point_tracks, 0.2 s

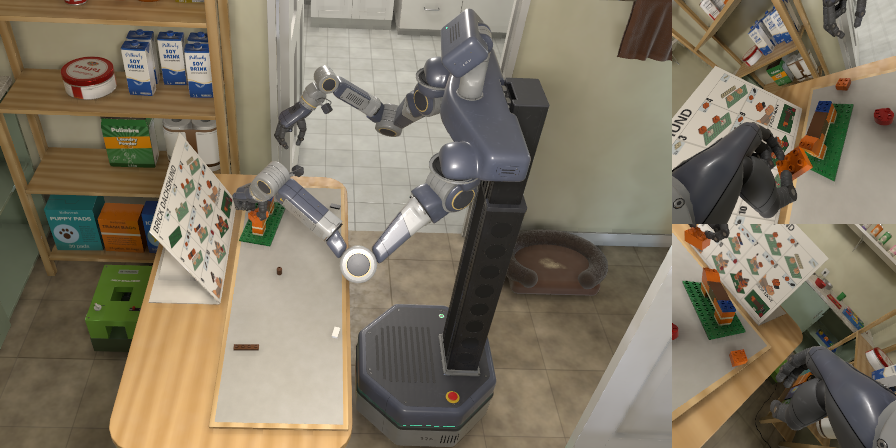R -143 -261 2162, -5 74 67, -95 18 -26, 26, tips 15 26 124, 24 67 125, 6 67 125, -10 40 66, -22 39 60. L -227 -26 1880, -4 74 67, 63 54 -56, 8, tips 17 -30 107, 18 -62 108, 6 -44 67, -10 -41 59, -22 -40 54. Base. Camera 2253, 4 -74 -67
0: (290.8, 110.2, 2.082)
1: (297.5, 141.0, 2.168)
2: (283.8, 143.1, 2.156)
3: (0.015, 0.026, 0.124)
4: (0.024, 0.067, 0.125)
5: (0.006, 0.067, 0.125)
6: (-0.010, 0.040, 0.066)
7: (-0.022, 0.039, 0.060)
10: (252.3, 180.1, 1.799)
11: (256.9, 216.3, 1.872)
12: (251.3, 211.1, 1.887)
13: (0.017, -0.030, 0.107)
14: (0.018, -0.062, 0.108)
15: (0.006, -0.044, 0.067)
16: (-0.010, -0.041, 0.059)
17: (-0.022, -0.040, 0.054)
base: (0.000, 0.000, 0.000)

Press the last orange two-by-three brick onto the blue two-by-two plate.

0: (299.9, 120.7, 2.066)
1: (305.9, 150.4, 2.155)
2: (293.7, 154.7, 2.135)
5: (0.006, 0.067, 0.126)
7: (-0.021, 0.039, 0.060)
10: (256.7, 171.0, 1.843)
11: (261.0, 205.3, 1.920)
12: (255.6, 202.5, 1.928)
13: (0.016, -0.033, 0.105)
14: (0.019, -0.059, 0.107)
15: (0.006, -0.044, 0.066)
17: (-0.021, -0.040, 0.054)
